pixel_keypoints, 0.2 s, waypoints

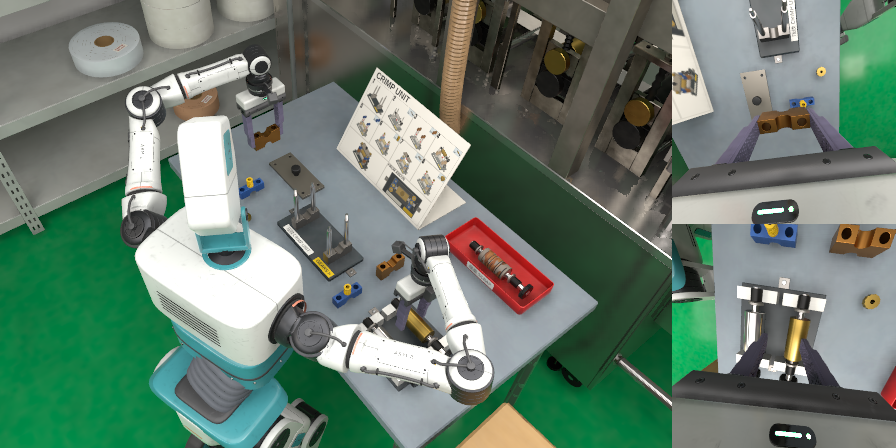R 187 233 1536, -9 69 72, 79 -39 47, 60. L -202 -252 1768, 0 64 77, -80 46 -39, 84. Base. Camera 1422, 0 -64 -77

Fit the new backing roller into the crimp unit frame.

R571607489549663487572642489 L425317499415377500443357498 B500500500
